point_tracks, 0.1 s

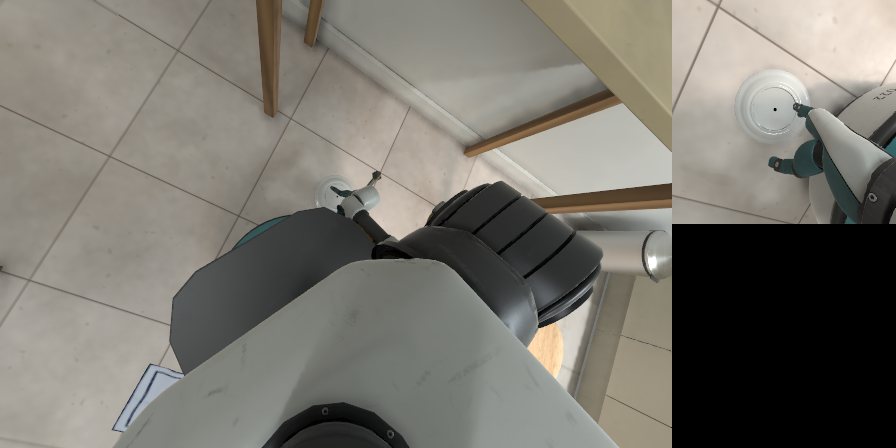R -6 -128 905, -75 -41 52, 35 42 84, 96, tips 20 28 125, 25 138 103, 4 139 114, -17 142 101, -34 116 94. Base. Head -35 65. Camera 1015, 27 -2 -96
0: (357.5, 202.0, 0.843)
1: (328.2, 183.1, 0.856)
2: (338.5, 198.6, 0.953)
3: (0.020, 0.028, 0.125)
4: (0.025, 0.138, 0.103)
5: (0.004, 0.139, 0.114)
6: (-0.017, 0.142, 0.101)
7: (-0.034, 0.116, 0.094)
base: (0.000, 0.000, 0.000)
head: (-0.610, 1.133)

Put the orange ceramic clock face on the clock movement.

0: (354.7, 196.6, 0.849)
1: (326.3, 178.4, 0.872)
2: (337.5, 195.1, 0.964)
4: (0.026, 0.141, 0.099)
5: (0.004, 0.140, 0.114)
6: (-0.017, 0.141, 0.101)
7: (-0.035, 0.118, 0.091)
head: (-0.607, 1.131)
